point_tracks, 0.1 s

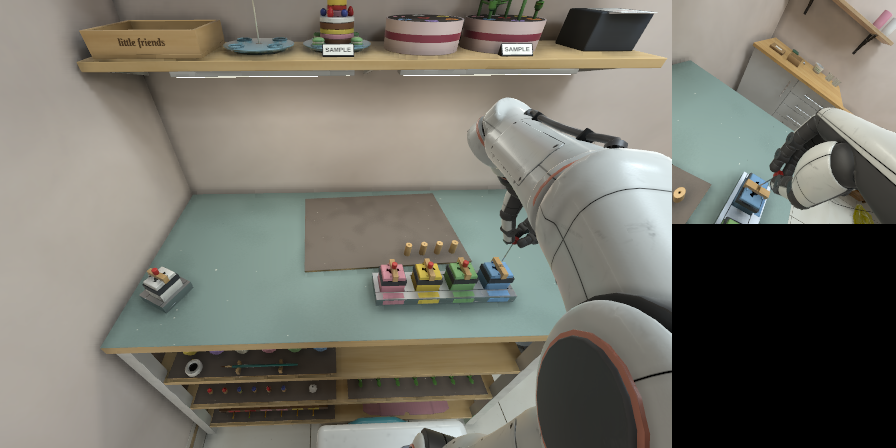R 401 27 624, 4 73 69, 100 -5 0, 2, tips 21 54 177, 34 77 178, 9 77 178, -14 60 82, -31 58 74. Base. Camera 621, 0 -75 -66
0: (540.8, 191.9, 0.542)
1: (510.8, 235.6, 0.624)
2: (520.6, 235.1, 0.624)
3: (0.021, 0.054, 0.177)
4: (0.034, 0.077, 0.178)
5: (0.009, 0.077, 0.178)
6: (-0.014, 0.060, 0.082)
7: (-0.031, 0.058, 0.074)
base: (0.000, 0.000, 0.000)

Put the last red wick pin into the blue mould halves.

0: (540.6, 191.2, 0.547)
1: (511.0, 235.9, 0.626)
2: (519.9, 235.6, 0.626)
3: (0.021, 0.060, 0.175)
4: (0.034, 0.074, 0.177)
5: (0.009, 0.073, 0.176)
6: (-0.014, 0.060, 0.081)
7: (-0.030, 0.058, 0.075)
